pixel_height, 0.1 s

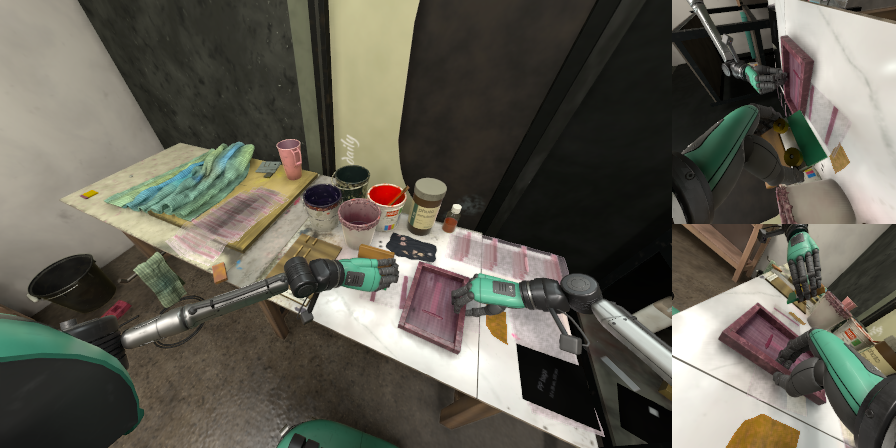R 300 568 271, -23 97 11, -88 -26 41, 9, tips 16 35 124, 23 59 125, 7 58 125, -10 43 56, -22 41 51. L 75 500 354, 35 53 77, -91 0 42, 83, tips 17 0 124, 21 -98 125, 4 -98 125, -12 -97 122, -27 -93 108. Base. Camera 595, -3 69 72, 100 4 0

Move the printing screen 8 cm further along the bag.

R464306039500500500491t503520493i499489496m499491496r500500500l500500500 L371267096500500500485t500455493i499534499m501509500r500507501l500500501 B500500500
